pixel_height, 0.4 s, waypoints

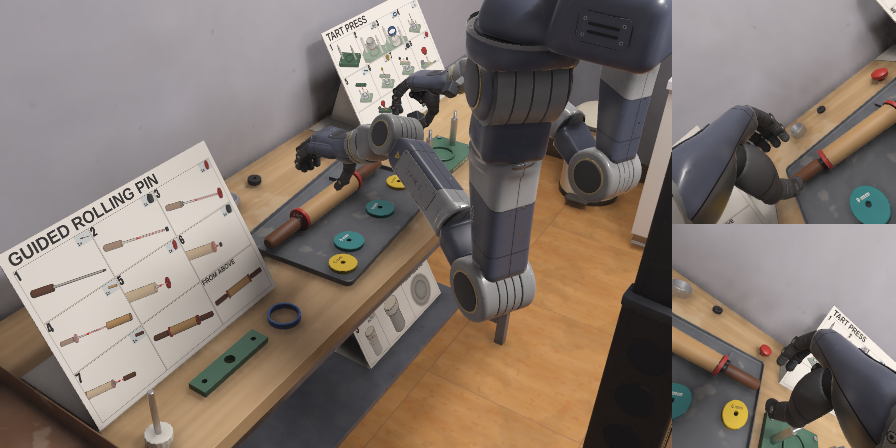R 157 720 1446, -25 95 20, -76 -32 57, 45, tips 15 17 124, 24 77 125, 6 77 125, -10 41 66, -21 39 59. L -17 720 1216, -22 93 28, 68 36 -64, 49, tips 15 -15 124, 21 -78 126, 4 -78 125, -13 -78 121, -27 -81 109. Base. Camera 904, 0 57 82, 100 0 0

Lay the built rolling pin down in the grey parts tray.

done
